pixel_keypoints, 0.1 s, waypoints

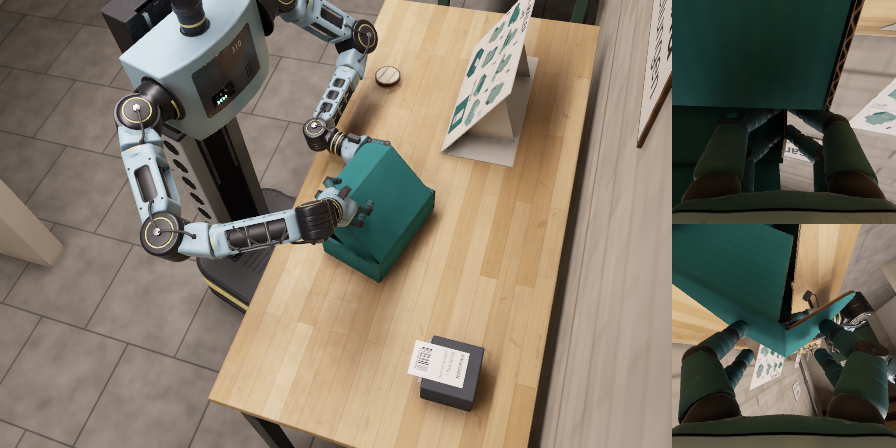R 31 -56 1376, 32 -22 92, -80 -58 14, 72, tips 18 -44 131, 19 44 131, -19 44 131, -19 -44 131. L 138 -145 1502, 85 39 -36, 53 -71 47, 0, tips 18 7 130, 19 -5 130, -19 -7 131, -19 6 130. Base. Camera 2119, -10 -54 -84

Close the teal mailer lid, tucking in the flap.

R496477503531480502496442503t500501500i500499500m500500500r500500500 L513386500557407500553415500t500480489i501528480m501528483r501472480 B500500500
